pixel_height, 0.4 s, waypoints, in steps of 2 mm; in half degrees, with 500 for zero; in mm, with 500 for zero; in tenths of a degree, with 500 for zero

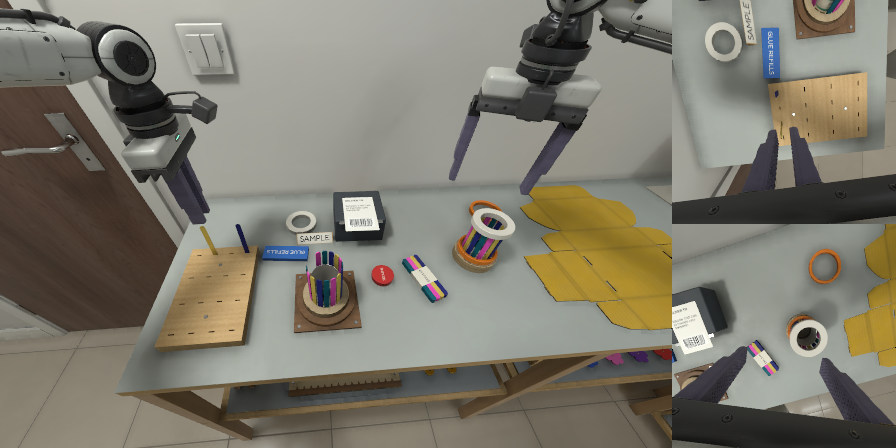R 272 274 381, 0 100 0, 93 0 -36, 108. L -260 340 363, 1 100 0, 11 0 -99, 18. Base. Camera 1321, 0 72 70, 100 0 0

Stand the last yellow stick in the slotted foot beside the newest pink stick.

R488177524 L200225469500503501500 B500500500
